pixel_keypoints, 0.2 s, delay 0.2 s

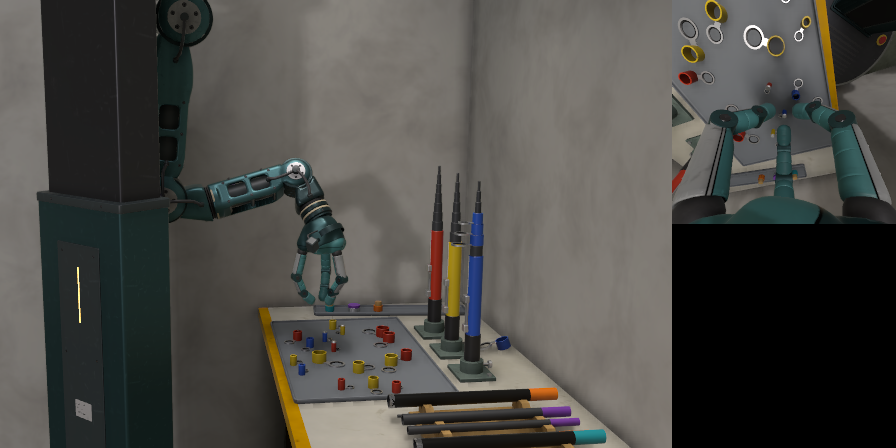R -30 144 1704, -1 99 15, -76 -11 64, 24, tips 0 -20 152, 18 10 152, -17 10 152. Base. Camera 548, 1 -99 -17

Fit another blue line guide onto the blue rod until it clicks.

R474554510483644511464637512t500500500i500500500m500500500 B500500500
